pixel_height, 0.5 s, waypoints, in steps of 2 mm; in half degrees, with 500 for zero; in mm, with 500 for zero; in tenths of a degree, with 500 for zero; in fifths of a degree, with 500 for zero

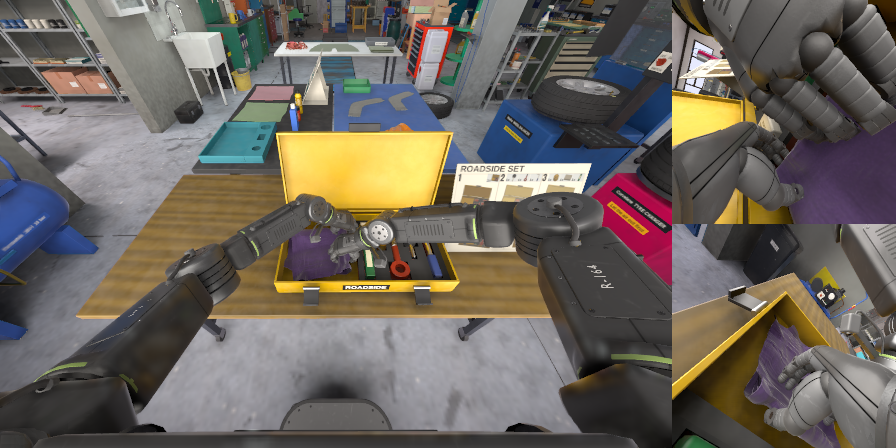R 24 583 381, 1 99 14, -100 0 8, 34, tips 13 16 104, 17 62 105, 3 62 105, -11 60 103, -23 64 92. L 24 585 493, -3 94 34, -100 0 -7, 34, tips 13 -16 104, 18 -62 105, 3 -62 105, -11 -60 103, -23 -64 92. Base. Head 0 48. Camera 1422, 0 74 67, 100 0 0

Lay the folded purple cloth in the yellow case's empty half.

R347246452498504502502t500500500i500502500m500501500r500504499l500502499 L340220450498496500503t500502500i500498500m500498500r500496500l501498499 B500500500
